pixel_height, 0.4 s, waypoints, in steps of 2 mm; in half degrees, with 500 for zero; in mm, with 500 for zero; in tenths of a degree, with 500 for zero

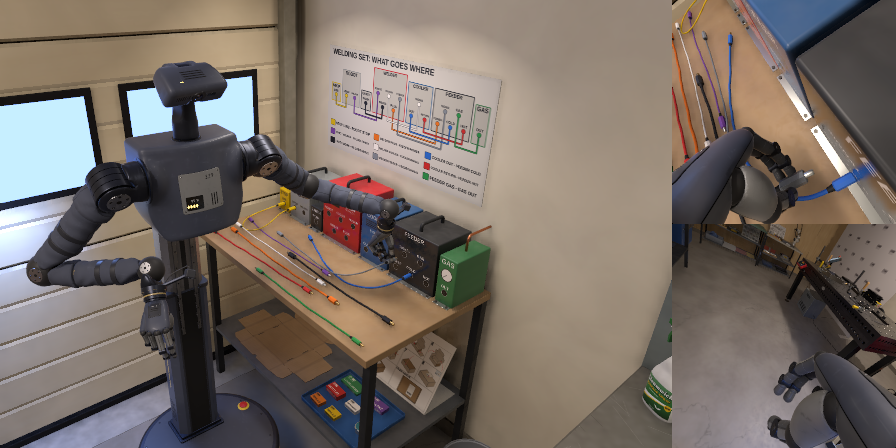R -412 953 1157, 18 98 -6, 14 -9 -99, 23, tips 15 28 124, 24 66 125, 6 66 125, -10 40 66, -21 39 59. L 225 998 1752, 36 90 -25, 58 -42 -70, 11, tips 14 -34 124, 23 -58 125, 6 -60 125, -10 -43 56, -22 -41 51. Base. Camera 1938, 1 44 90, 100 -3 0

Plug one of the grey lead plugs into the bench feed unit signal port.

R170349492500500500501t500499500i500500500m500500500l500500499 L389258470499498500489t503482494i498510497m499507497r500501500l501500500 B500500500
